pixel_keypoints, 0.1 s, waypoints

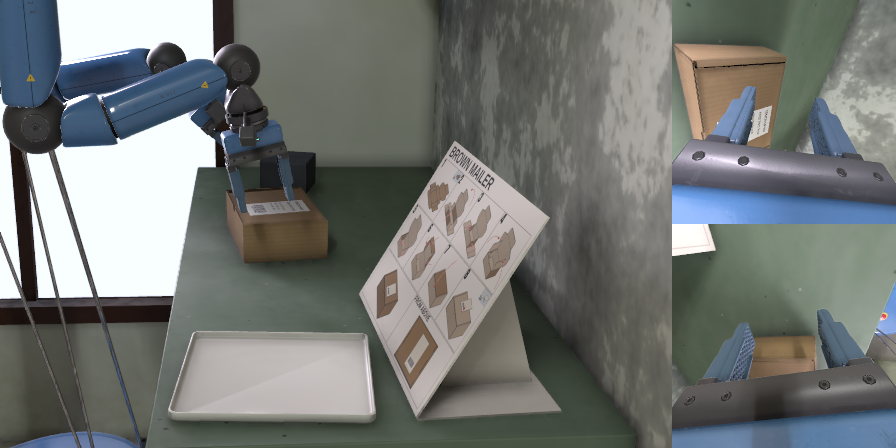R -118 -44 1585, 18 92 35, -95 25 -18, 70. L -172 -166 1889, 67 63 38, 70 -71 -5, 60. Base. Camera 593, 2 -95 -30

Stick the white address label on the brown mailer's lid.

R414357500455449500403469500 L365308504422347504394390504 B500500500
